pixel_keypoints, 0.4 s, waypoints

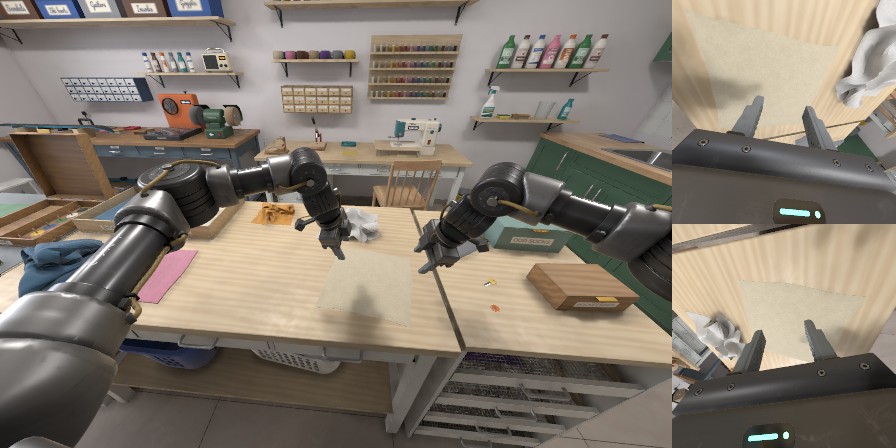R 240 100 632, -18 56 80, -1 82 -58, 55. L 22 69 676, 29 62 73, 22 -78 58, 55. Base. Camera 1450, 0 -82 -57

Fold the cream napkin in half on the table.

R603515527575534514587568518 L494495516505518515501548512 B500500500
